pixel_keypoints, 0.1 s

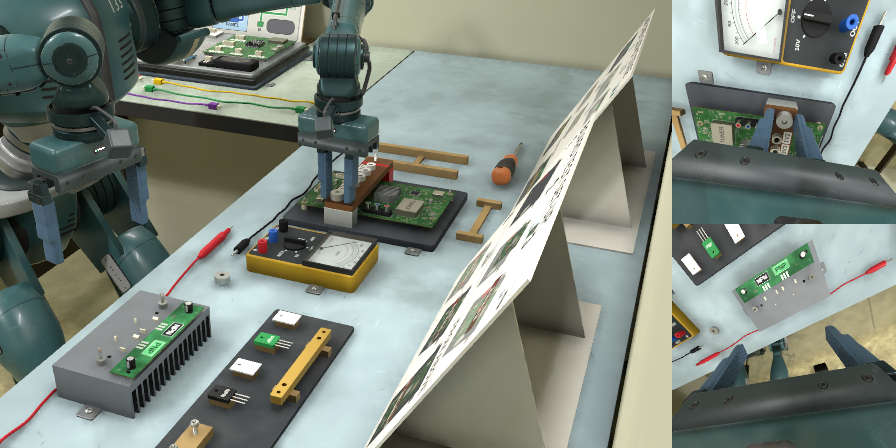R -270 8 979, 0 89 46, -61 36 -71, 110. L 3 -49 1298, 0 89 45, -89 -21 40, 28. Base. Camera 1413, 0 -89 -46

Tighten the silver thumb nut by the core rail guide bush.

R249362500 L501338500496448497506453503
